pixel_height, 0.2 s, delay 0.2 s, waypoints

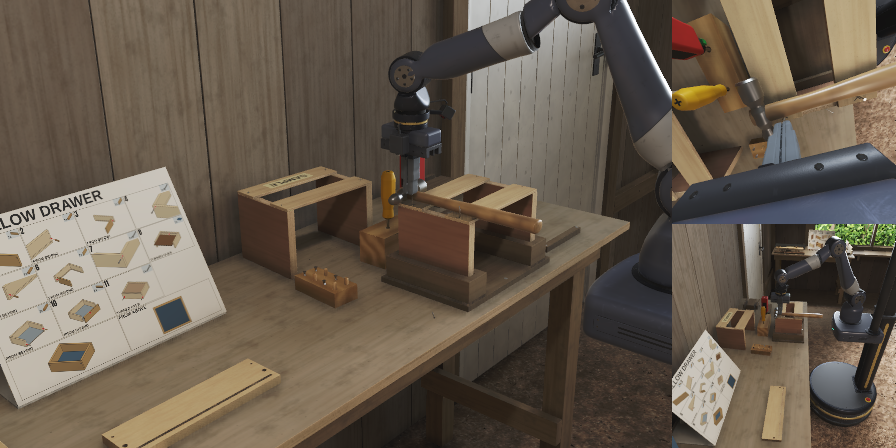R 127 508 1502, -1 100 1, 73 1 -69, 0. Base. Camera 714, -1 36 93, 100 3 0

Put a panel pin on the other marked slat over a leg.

R409182213499500499505 B500500500
